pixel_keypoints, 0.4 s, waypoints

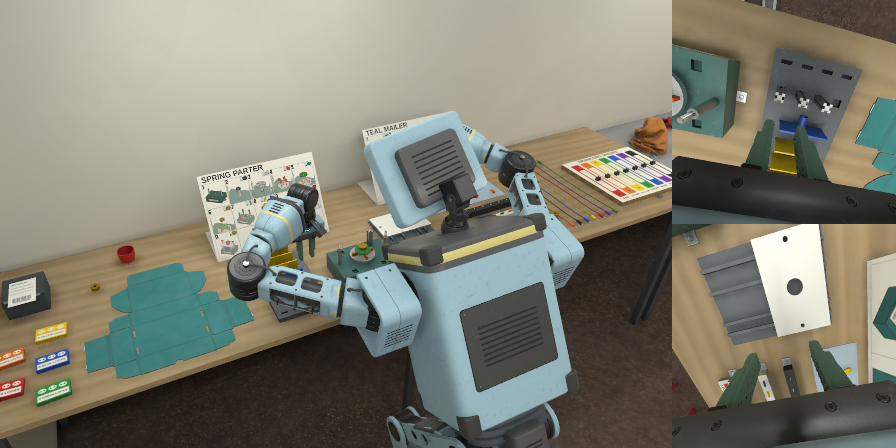R 314 -136 1939, 2 82 58, -40 -52 75, 60. L -91 93 1675, 2 82 57, -91 25 -33, 25. Base. Camera 2002, -1 -81 -58

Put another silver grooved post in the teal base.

R589397500 L450527494445576494459571494
